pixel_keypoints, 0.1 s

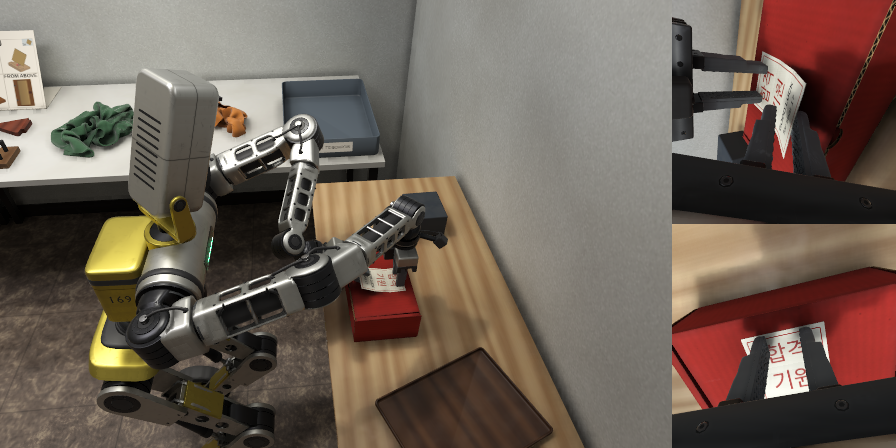R 155 129 1193, -1 74 67, 11 67 -73, 30. L 62 123 1173, 81 37 46, -58 65 50, 16. Base. Camera 993, 1 -74 -67

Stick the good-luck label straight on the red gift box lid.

R566525502 L475548496512579495520568498 B500500500
